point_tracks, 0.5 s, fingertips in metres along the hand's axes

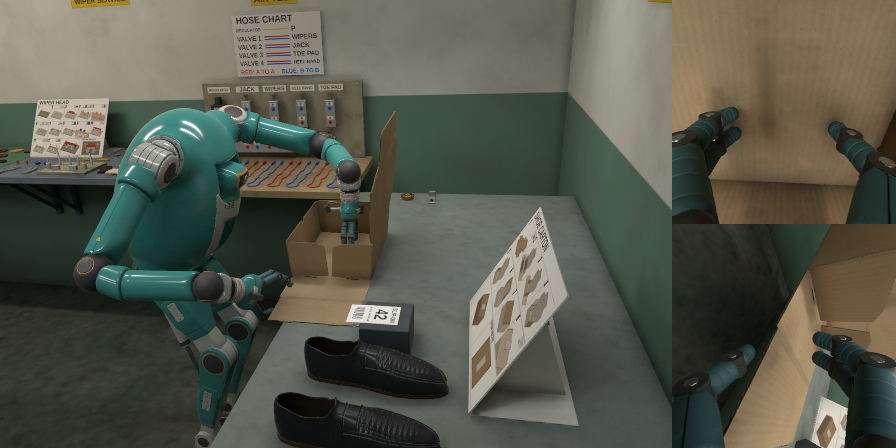R -146 191 1480, 65 19 74, 30 -95 -1, 60, tips 0 -39 146, 12 38 147, -12 38 147. L 50 61 1773, 5 93 37, 22 -37 90, 93, tips 0 56 145, 12 -55 147, -12 -54 146. Base. Camera 735, -6 -93 -37
0: (245.0, 290.8, 1.391)
1: (275.2, 309.9, 1.481)
2: (284.2, 281.1, 1.480)
3 thumb: (0.000, -0.039, 0.146)
4 index: (0.012, 0.038, 0.147)
5 middle: (-0.012, 0.038, 0.147)
10: (349.4, 206.6, 1.729)
11: (354.2, 235.4, 1.824)
12: (347.4, 249.6, 1.722)
13 thumb: (0.000, 0.056, 0.145)
14 index: (0.012, -0.055, 0.147)
15 middle: (-0.012, -0.054, 0.146)
base: (0.000, 0.000, 0.000)

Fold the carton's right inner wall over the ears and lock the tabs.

0: (253.8, 260.3, 1.340)
1: (281.5, 280.6, 1.438)
2: (289.3, 248.7, 1.439)
3 thumb: (0.000, -0.042, 0.146)
4 index: (0.012, 0.041, 0.147)
5 middle: (-0.012, 0.040, 0.147)
10: (349.7, 208.8, 1.734)
11: (354.1, 237.8, 1.827)
12: (347.6, 251.5, 1.727)
13 thumb: (0.000, 0.053, 0.146)
14 index: (0.012, -0.054, 0.147)
15 middle: (-0.012, -0.054, 0.147)
